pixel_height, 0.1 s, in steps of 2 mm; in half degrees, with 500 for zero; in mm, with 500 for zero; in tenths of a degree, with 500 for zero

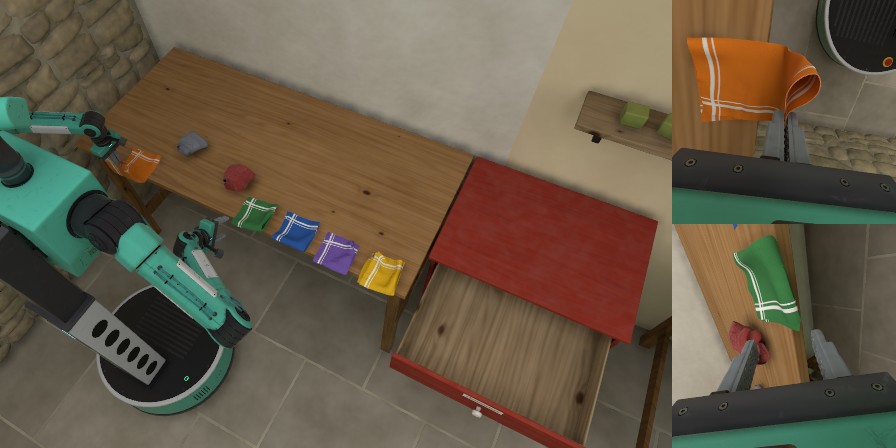R -464 1512 916, 36 62 70, -29 78 -55, 59. L -902 1471 1199, 0 100 0, -46 0 -89, 2. Base. Camera 2385, -3 85 52, 100 4 0

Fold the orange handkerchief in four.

R222226437 L121156457486500507498 B500500500
